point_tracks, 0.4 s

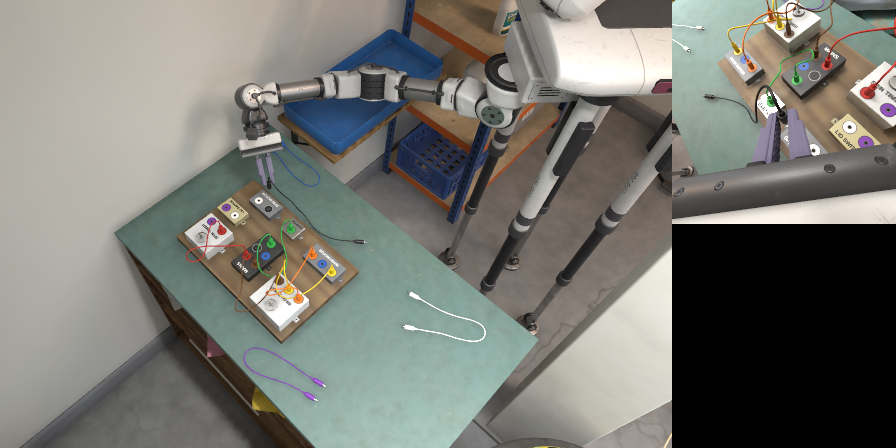R -184 -119 1514, 19 96 23, -96 23 -17, 11. Base. Camera 1385, 2 -54 -84
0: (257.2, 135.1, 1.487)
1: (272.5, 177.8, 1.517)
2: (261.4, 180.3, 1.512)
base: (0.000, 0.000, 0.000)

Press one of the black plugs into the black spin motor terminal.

0: (255.4, 152.7, 1.552)
1: (267.8, 194.0, 1.580)
2: (260.7, 195.5, 1.576)
